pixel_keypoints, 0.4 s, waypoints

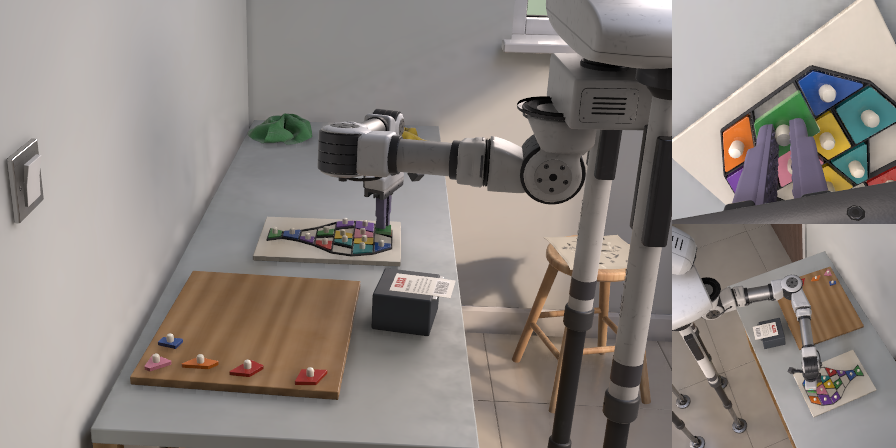R 105 -5 2099, -1 93 38, -45 33 -83, 11. Base. Camera 851, 2 -92 -38

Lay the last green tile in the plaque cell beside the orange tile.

R547419503548492501544497504 B500500500
